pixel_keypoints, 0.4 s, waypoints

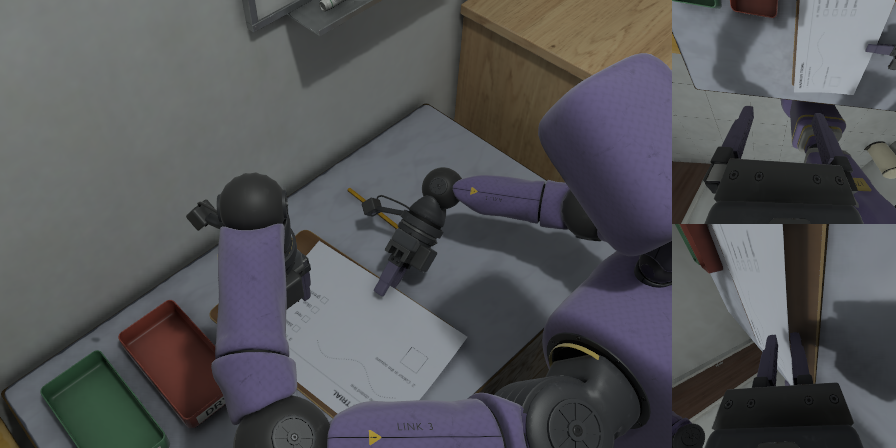R 77 99 1138, -49 86 12, 46 14 88, 15. L -68 97 826, 6 64 77, 75 -54 39, 68. Camera 972, -6 -64 -77

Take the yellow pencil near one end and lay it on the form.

R587494500 L425529500469592500409660500
